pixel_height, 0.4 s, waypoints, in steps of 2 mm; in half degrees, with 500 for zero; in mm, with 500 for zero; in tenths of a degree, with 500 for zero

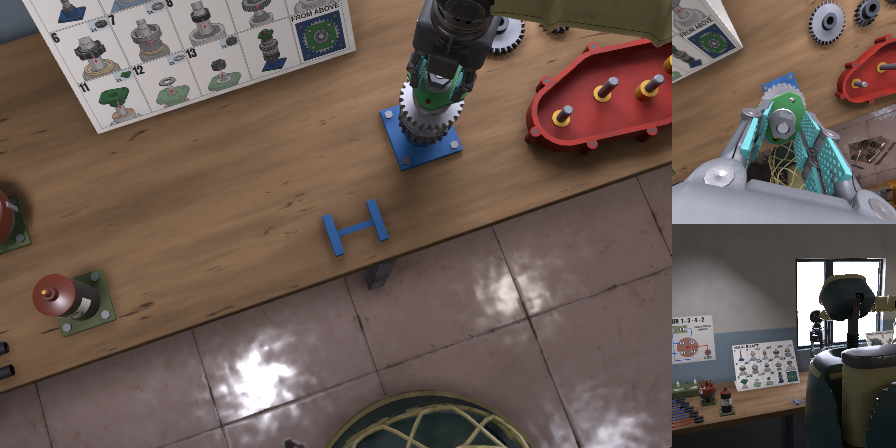R 126 840 359, 0 100 0, 94 0 -35, 39. Base. Camera 1822, 0 98 20, 100 0 0

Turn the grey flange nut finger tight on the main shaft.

R440071491500500500461 B500500500
